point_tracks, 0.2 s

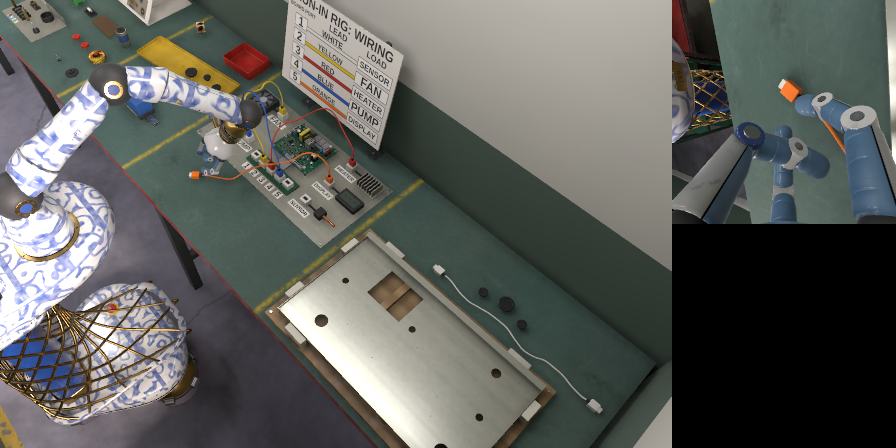R -378 -175 1600, -61 41 68, 79 38 49, 31, tips 0 29 102, 18 10 147, -18 10 146. Base. Camera 2118, 0 -56 -83
0: (222.1, 139.9, 1.519)
1: (193.7, 157.5, 1.587)
2: (209.9, 165.2, 1.612)
3: (0.000, 0.029, 0.102)
4: (0.018, 0.010, 0.147)
5: (-0.018, 0.010, 0.146)
base: (0.000, 0.000, 0.000)

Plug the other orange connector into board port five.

0: (220.6, 142.2, 1.525)
1: (192.5, 159.7, 1.594)
2: (208.7, 167.3, 1.619)
4: (0.019, 0.010, 0.147)
